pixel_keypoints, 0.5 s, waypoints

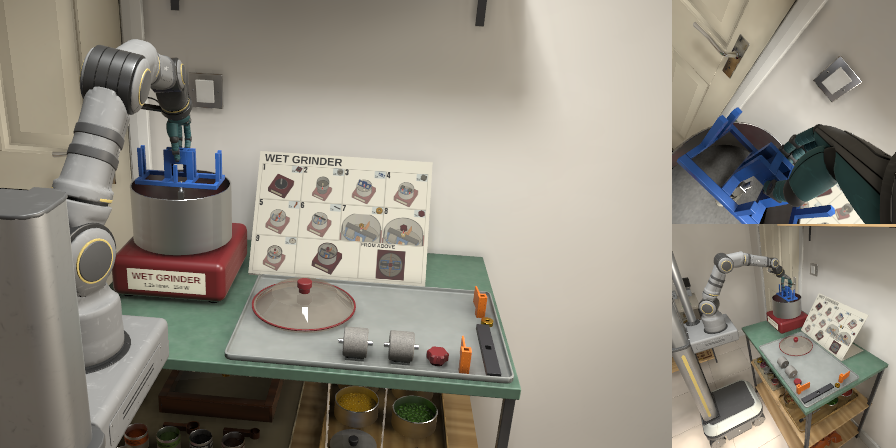R -341 -153 1461, -5 93 37, 9 -36 93, 23, tips 13 20 104, 20 56 105, 5 56 105. Base. Camera 1506, 4 -93 -37

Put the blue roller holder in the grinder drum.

R343352514343434518347428509t502519495i499489497m500491496 B500500500
